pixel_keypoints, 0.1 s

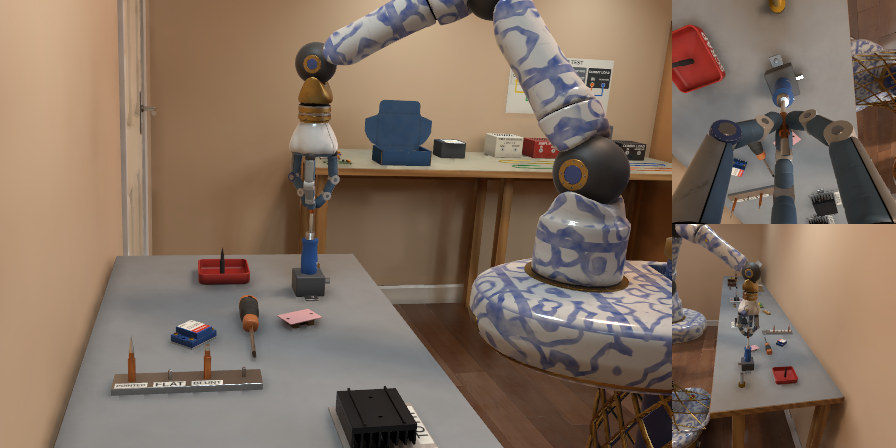R -45 -44 1290, -4 96 27, 80 19 -57, 5, tips 0 -11 146, 9 5 147, -9 5 146. Base. Camera 458, 5 -97 -25

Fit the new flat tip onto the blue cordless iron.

R477376502471469500480471503t500506497i492494495m506497497 B500500500
